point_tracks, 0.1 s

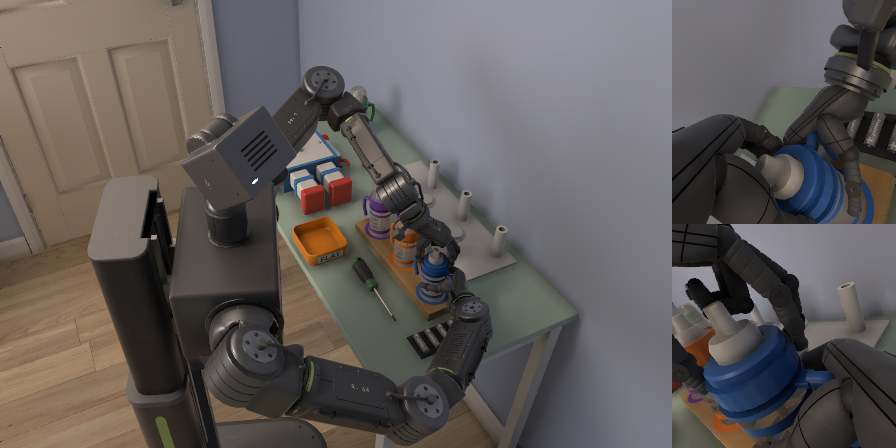R 220 123 1465, -68 -9 72, 66 -50 56, 48, tips 12 10 104, 18 69 105, 3 72 105, -11 73 103, -23 68 91. L 218 81 1427, -3 74 68, -100 -8 4, 53, tips 12 -12 105, 19 -79 106, 5 -76 105, -8 -34 52, -17 -33 47. Base. Camera 1147, 0 -74 -67
0: (474.7, 284.8, 1.378)
1: (422.1, 284.9, 1.446)
2: (439.1, 268.5, 1.484)
3: (0.012, 0.010, 0.104)
4: (0.018, 0.069, 0.105)
5: (0.003, 0.072, 0.105)
6: (-0.011, 0.073, 0.103)
7: (-0.023, 0.068, 0.091)
10: (439.6, 219.4, 1.346)
11: (415.8, 257.7, 1.429)
12: (448.4, 260.3, 1.426)
13: (0.012, -0.012, 0.105)
14: (0.019, -0.079, 0.106)
15: (0.005, -0.076, 0.105)
16: (-0.008, -0.034, 0.052)
17: (-0.017, -0.033, 0.047)
base: (0.000, 0.000, 0.000)

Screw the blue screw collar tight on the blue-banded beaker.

0: (474.9, 284.6, 1.378)
1: (424.1, 282.8, 1.450)
2: (437.5, 270.0, 1.480)
3: (0.012, 0.037, 0.098)
4: (0.017, 0.058, 0.104)
5: (0.004, 0.063, 0.104)
6: (-0.010, 0.068, 0.102)
7: (-0.023, 0.066, 0.092)
10: (438.9, 218.3, 1.347)
11: (421.2, 252.5, 1.441)
12: (443.7, 263.7, 1.416)
13: (0.013, -0.025, 0.103)
14: (0.019, -0.065, 0.106)
15: (0.005, -0.069, 0.104)
16: (-0.008, -0.034, 0.050)
17: (-0.017, -0.033, 0.046)
